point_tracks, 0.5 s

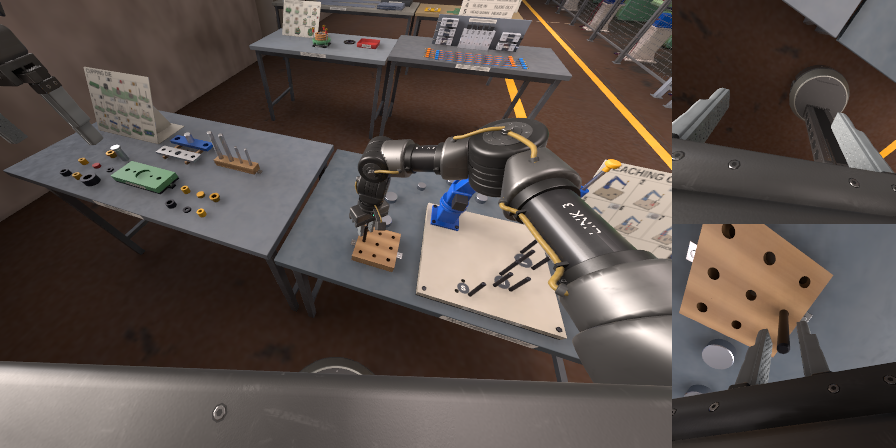R 99 21 747, 0 60 80, -90 35 -26, 28. L -423 -134 332, 0 61 79, 100 2 -2, 110. Base. Head 2 52. Camera 674, 0 -61 -79
0: (369.1, 205.2, 0.651)
1: (370.9, 226.7, 0.753)
2: (358.4, 231.8, 0.740)
10: (-65.1, 27.6, 0.237)
11: (92.4, 133.6, 0.331)
12: (6.9, 132.1, 0.333)
base: (0.000, 0.000, 0.000)
head: (0.031, 0.916)

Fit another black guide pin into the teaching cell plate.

0: (369.1, 205.1, 0.651)
1: (367.3, 228.1, 0.749)
2: (362.1, 230.2, 0.744)
10: (-64.7, 27.7, 0.237)
11: (92.7, 133.6, 0.331)
12: (7.2, 132.1, 0.334)
